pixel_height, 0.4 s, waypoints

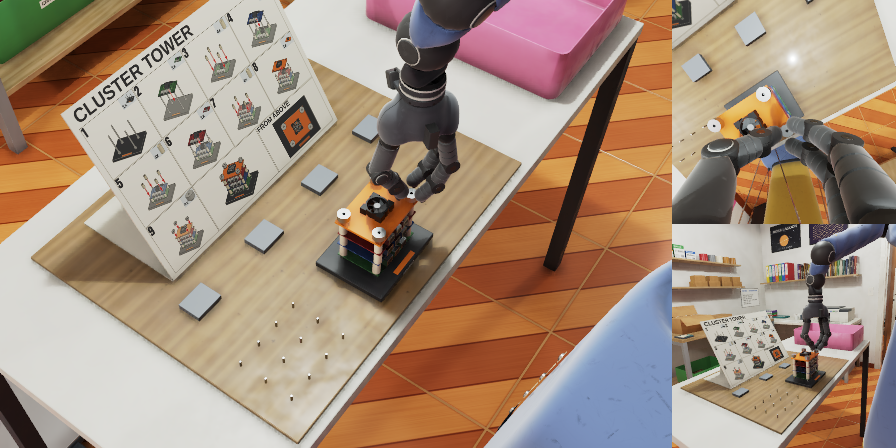R 106 940 819, -2 100 -1, 94 2 34, 4, tips 0 -14 176, 15 12 178, -15 12 178. Camera 1088, 0 78 62, 100 0 0

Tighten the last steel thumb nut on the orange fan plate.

R411185148500413501499t500500500i500500500m500500500
